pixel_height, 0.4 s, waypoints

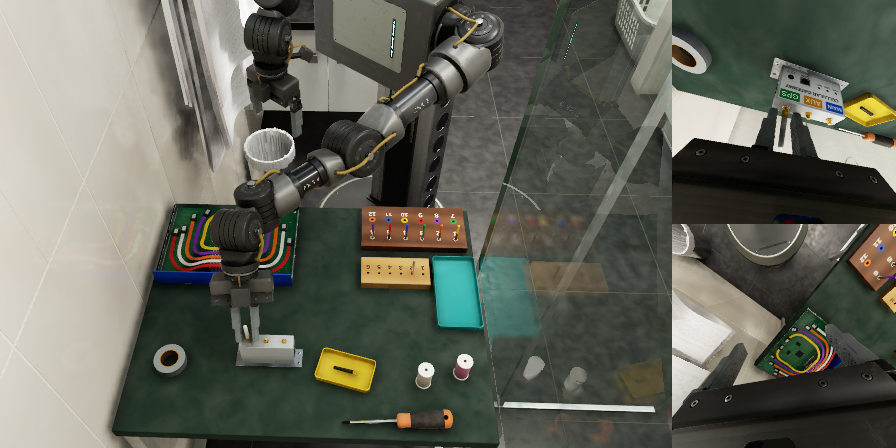R -133 842 988, 0 100 0, 75 0 -66, 110. L -173 986 539, 3 84 -54, 100 0 6, 20. Camera 1077, 0 77 63, 100 0 0

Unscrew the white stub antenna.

R276118236 L248333092500557500500
